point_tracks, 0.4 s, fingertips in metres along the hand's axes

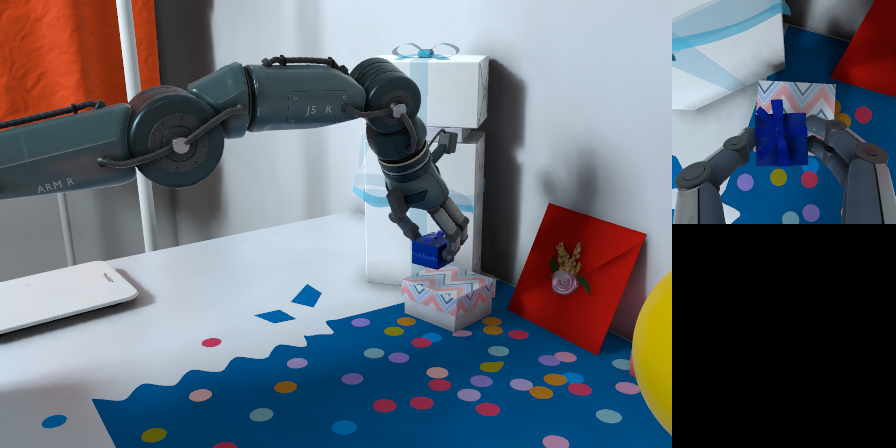R 125 22 935, 33 71 62, 76 19 -62, 35, tips 0 -27 123, 10 22 123, -10 22 123. Camera 424, -3 -95 -32
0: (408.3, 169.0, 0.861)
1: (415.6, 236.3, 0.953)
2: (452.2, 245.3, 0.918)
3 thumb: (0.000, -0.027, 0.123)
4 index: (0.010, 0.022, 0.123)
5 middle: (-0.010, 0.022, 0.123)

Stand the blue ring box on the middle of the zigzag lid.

0: (418.8, 173.1, 0.860)
1: (431.2, 241.0, 0.947)
2: (458.0, 247.7, 0.922)
3 thumb: (0.000, -0.020, 0.121)
4 index: (0.010, 0.018, 0.122)
5 middle: (-0.010, 0.018, 0.122)
